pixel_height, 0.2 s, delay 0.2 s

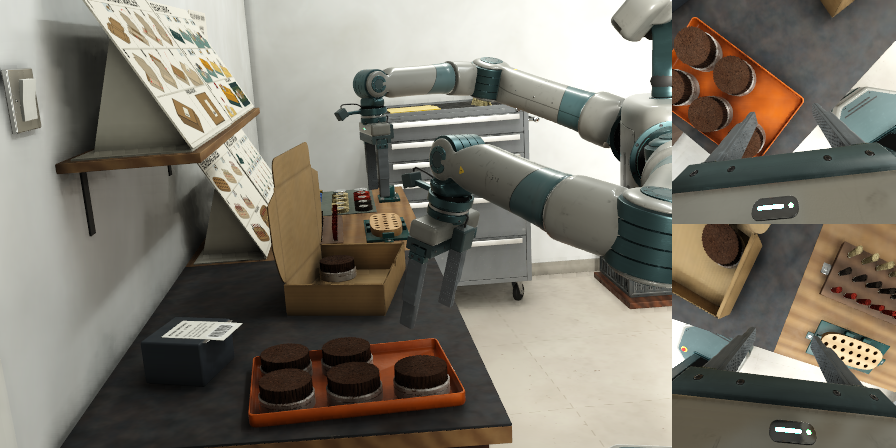R 80 350 1860, 1 100 0, -21 0 98, 100. L 117 423 1161, -20 96 18, 66 -1 76, 100. Base. Camera 519, -2 23 97, 100 8 0

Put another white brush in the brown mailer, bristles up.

R378187168500500500500 L420343080499500500500 B500500500
